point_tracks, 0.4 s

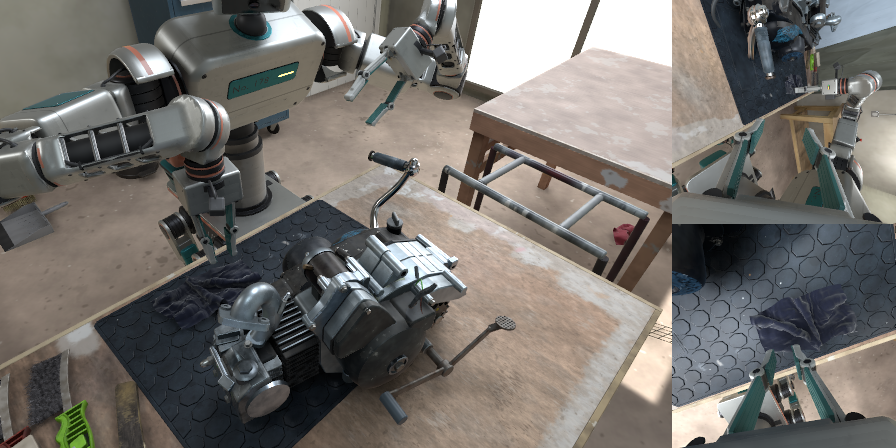R -222 49 845, -3 77 64, -82 35 -45, 29. L 60 -256 955, -62 78 -6, -62 -53 -58, 67. Camera 654, 3 -77 -64
0: (210.3, 198.3, 0.768)
1: (231.6, 243.6, 0.856)
2: (207.7, 253.1, 0.834)
10: (396.6, 63.4, 0.962)
11: (350.8, 91.1, 0.929)
12: (374.0, 118.7, 0.980)

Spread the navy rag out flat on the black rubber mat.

0: (193.0, 205.2, 0.752)
1: (217.8, 253.3, 0.834)
2: (191.1, 257.6, 0.824)
10: (366.9, 79.7, 0.918)
11: (323.9, 119.1, 0.916)
12: (340.6, 132.7, 0.930)
